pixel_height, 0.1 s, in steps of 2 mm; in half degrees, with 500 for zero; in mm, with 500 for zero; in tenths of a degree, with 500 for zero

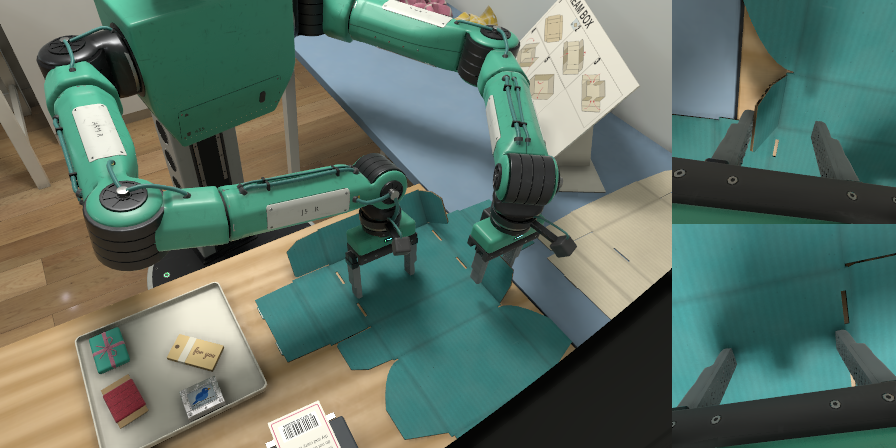R 92 769 565, 10 98 -19, -88 0 -47, 100. L 276 721 553, 0 100 0, -88 0 -48, 57. Base. Camera 1585, 1 74 67, 100 -1 0

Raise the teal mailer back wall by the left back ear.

R382282402500499501501 L493267432500500500495 B500500500
